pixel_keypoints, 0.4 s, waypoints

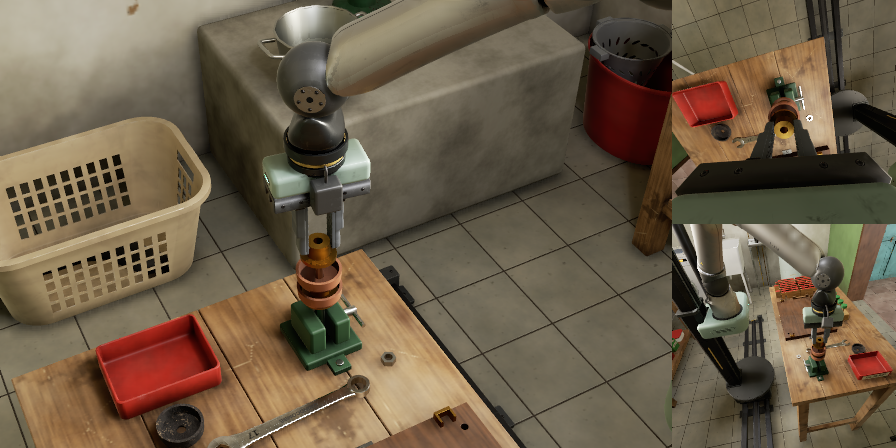R -21 17 1166, 0 74 68, 95 -22 23, 27. Camera 973, 0 -74 -67

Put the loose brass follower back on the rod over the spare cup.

R480421511465544511498532510
